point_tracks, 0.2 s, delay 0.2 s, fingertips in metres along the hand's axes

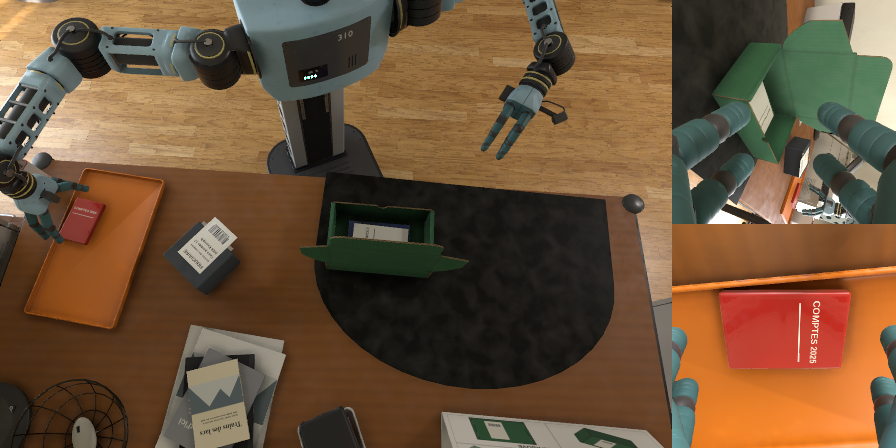R -637 -30 983, 2 34 94, 25 -91 32, 112, tips 18 -66 131, 19 66 131, -19 66 131, -19 -66 131. L 340 -165 893, -52 85 10, -23 -2 -97, 39, tips 19 28 131, 19 -28 131, -19 -28 131, -19 28 131. Base. Camera 980, -2 -34 -94
0: (27.1, 188.9, 0.870)
1: (50.2, 236.0, 0.962)
2: (76.1, 185.3, 1.005)
3 thumb: (0.018, -0.066, 0.131)
4 index: (0.019, 0.066, 0.131)
5 middle: (-0.019, 0.066, 0.131)
6 ring: (-0.019, -0.066, 0.131)
10: (526.2, 96.1, 0.881)
11: (496.6, 142.9, 0.864)
12: (492.6, 148.5, 0.922)
13 thumb: (0.019, 0.028, 0.131)
14 index: (0.019, -0.028, 0.131)
15 middle: (-0.019, -0.028, 0.131)
16 ring: (-0.019, 0.028, 0.131)
base: (0.000, 0.000, 0.000)

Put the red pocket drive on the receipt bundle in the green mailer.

0: (41.2, 194.9, 0.907)
1: (61.6, 240.0, 0.997)
2: (86.8, 191.2, 1.041)
3 thumb: (0.019, -0.066, 0.131)
4 index: (0.019, 0.065, 0.131)
10: (526.1, 96.2, 0.881)
11: (496.5, 142.9, 0.864)
12: (492.5, 148.5, 0.922)
